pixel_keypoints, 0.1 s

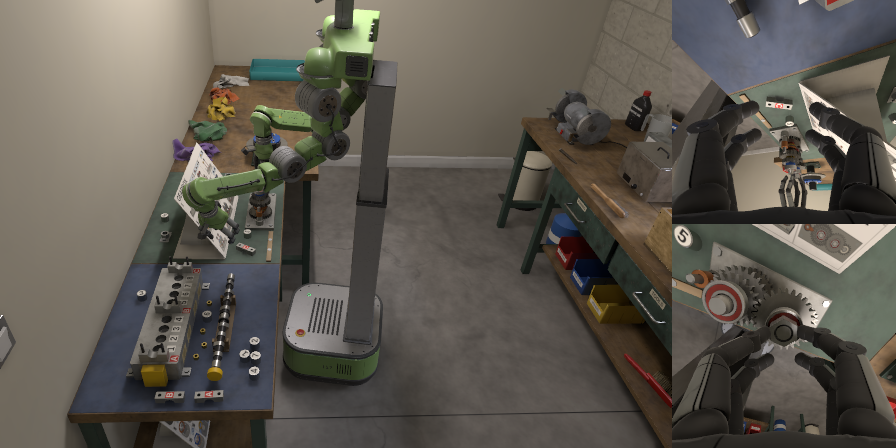R -293 -201 2078, -5 81 58, -47 -53 70, 27, tips 18 -21 147, 18 22 147, -18 21 147, -18 -20 147. L -386 34 1723, 9 50 86, -95 -23 23, 55, tips 19 36 146, 18 -36 146, -18 -35 146, -18 35 147. Base. Camera 2023, 5 -81 -58

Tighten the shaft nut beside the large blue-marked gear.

R427386500429428503427423497t500507498i500487497m500488497r500512497 L376486500376510501397518499t500500500i500500500m500500500r500499500 B500500500
